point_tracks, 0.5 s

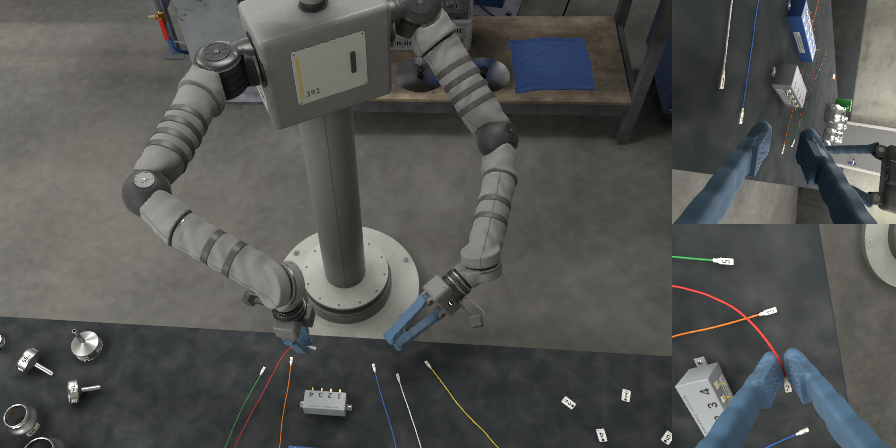R -72 265 1513, 14 60 79, 19 -80 57, 2. L 129 249 1493, -74 67 5, -46 -45 -76, 24. Camera 1442, -8 -59 -81
0: (292.0, 316.9, 1.419)
1: (301.3, 348.4, 1.507)
2: (303.5, 339.4, 1.520)
10: (435.8, 301.0, 1.487)
11: (390.4, 334.6, 1.476)
12: (398.4, 341.2, 1.509)

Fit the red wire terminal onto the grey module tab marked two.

0: (303.1, 316.3, 1.426)
1: (311.6, 353.1, 1.503)
2: (319.3, 348.3, 1.509)
10: (435.9, 301.0, 1.487)
11: (390.6, 334.7, 1.476)
12: (398.6, 341.3, 1.509)
